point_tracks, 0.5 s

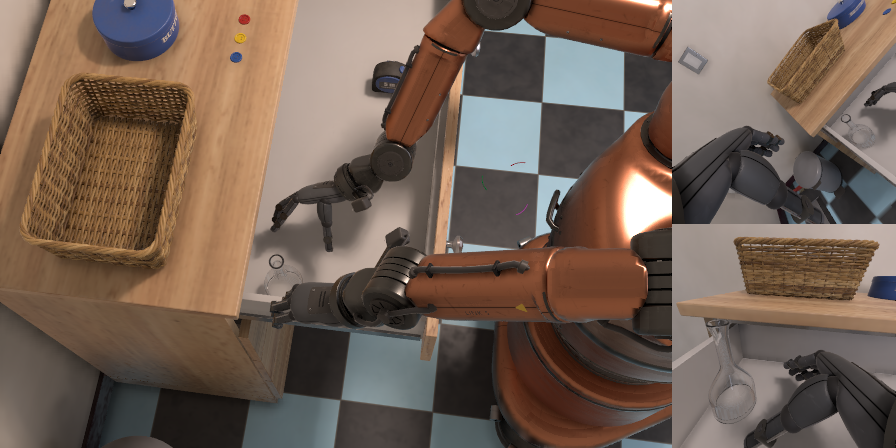R -57 21 1386, -25 87 41, -92 -35 18, 81, tips 13 -10 103, 18 89 104, 3 90 105, -11 90 102. L -23 117 1082, 4 38 92, 99 11 -9, 81, tips 13 10 103, 18 -89 104, 3 -89 105, -11 -90 102. Camera 1361, -4 -38 -92
0: (318.8, 171.4, 1.336)
1: (328.6, 245.7, 1.377)
2: (274.7, 224.6, 1.395)
3: (0.013, -0.010, 0.103)
4: (0.018, 0.089, 0.104)
5: (0.003, 0.090, 0.105)
6: (-0.011, 0.090, 0.102)
10: (311.4, 283.6, 0.971)
11: (355.4, 316.2, 1.078)
12: (280.4, 306.9, 1.087)
13: (0.013, 0.010, 0.103)
14: (0.018, -0.089, 0.104)
15: (0.003, -0.089, 0.105)
16: (-0.011, -0.090, 0.102)

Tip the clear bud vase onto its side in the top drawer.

0: (309.5, 195.7, 1.340)
1: (319.5, 269.0, 1.381)
2: (265.8, 247.7, 1.399)
10: (311.5, 283.5, 0.971)
11: (355.4, 316.1, 1.078)
12: (280.5, 306.9, 1.087)
